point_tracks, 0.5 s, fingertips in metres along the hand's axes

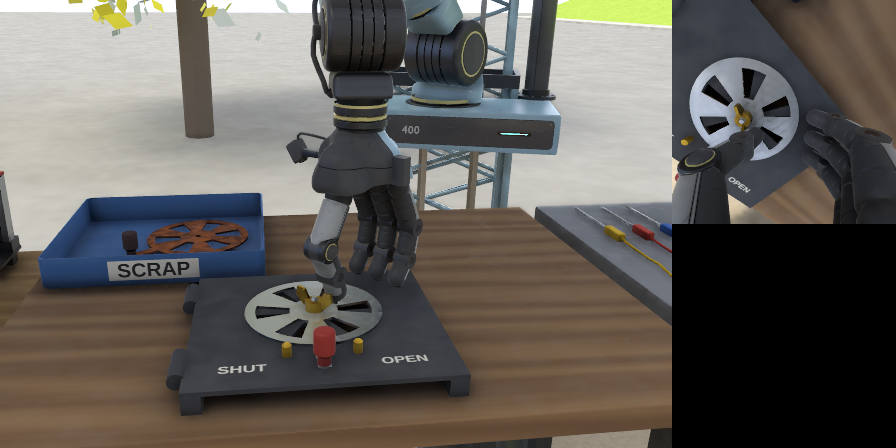R 26 58 773, -1 94 33, 63 -25 73, 55, tips 0 -40 176, 30 38 178, 0 38 178, -30 38 178. Base. Camera 372, 0 -94 -33
0: (358.1, 174.9, 0.734)
1: (336.6, 281.5, 0.746)
2: (374.9, 262.2, 0.801)
3 thumb: (0.000, -0.040, 0.176)
4 index: (0.030, 0.038, 0.178)
5 middle: (0.000, 0.038, 0.178)
6 ring: (-0.030, 0.038, 0.178)
base: (0.000, 0.000, 0.000)

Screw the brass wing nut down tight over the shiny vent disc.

0: (310.5, 178.5, 0.722)
1: (292.0, 287.8, 0.732)
2: (329.7, 265.9, 0.792)
3 thumb: (0.000, -0.041, 0.176)
